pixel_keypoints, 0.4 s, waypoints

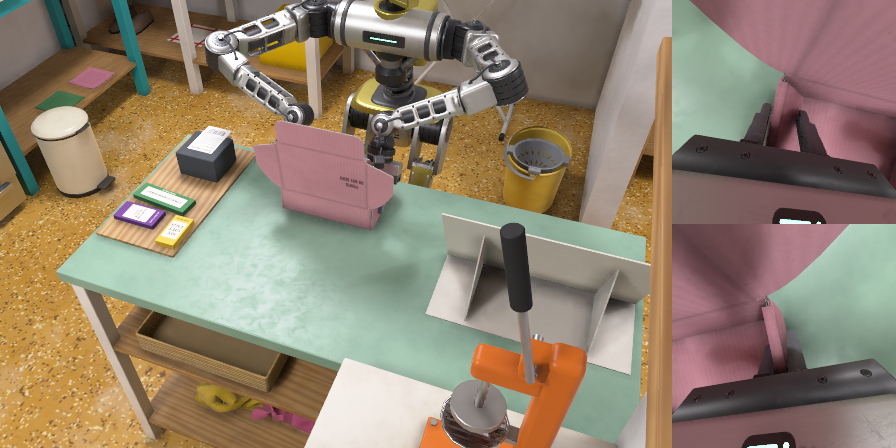R -123 -79 1598, -14 93 33, -93 -24 28, 9. L 90 -44 1518, -14 94 32, -93 -23 28, 37. Base. Camera 1062, -2 -72 -69

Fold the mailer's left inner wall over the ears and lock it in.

R459392505457459504450456503 L547406499535473495543476502 B500500500
